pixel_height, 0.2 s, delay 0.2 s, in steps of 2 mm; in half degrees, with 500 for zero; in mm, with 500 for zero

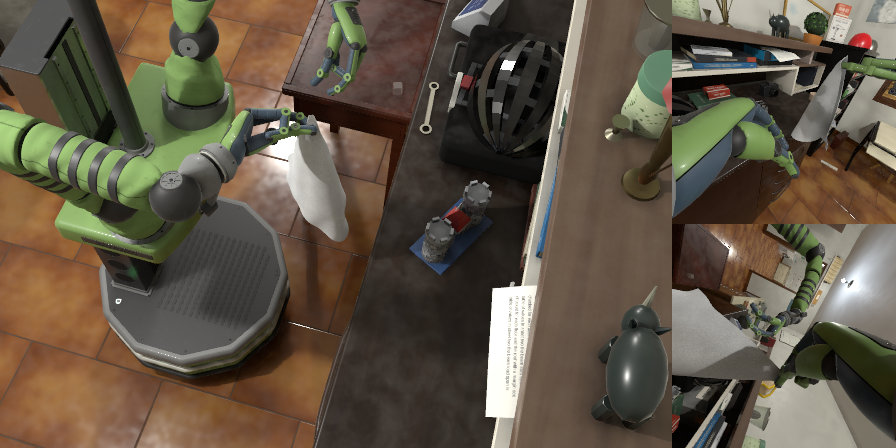R -34 1002 726, 97 14 20, -20 -4 98, 0, tips 16 44 145, 14 53 145, 6 33 70. L -11 1127 930, -43 74 -52, -69 10 72, 12, tips 17 -22 147, 15 -65 144, 6 -34 81. Camera 2548, 1 88 48, 100 -1 0

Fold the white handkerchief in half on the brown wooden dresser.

R306128775499496493500t503531492i507467482m501500497 L322082710500500500499t499505499i500500501m500500500
